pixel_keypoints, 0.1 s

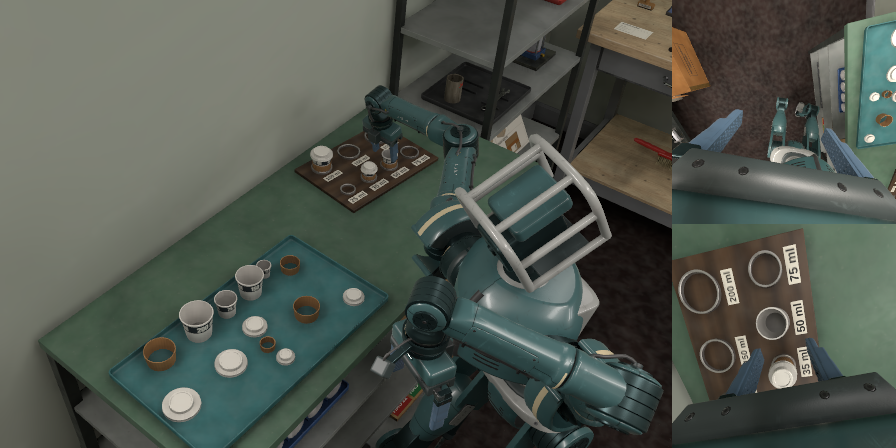R 143 -211 2208, 13 61 78, 72 48 -50, 59. L 127 265 1188, -2 74 67, -44 -61 66, 110. Base. Camera 1422, 2 -74 -67

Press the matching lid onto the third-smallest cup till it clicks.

R536362481533398481550414483 L587677500 B500500500
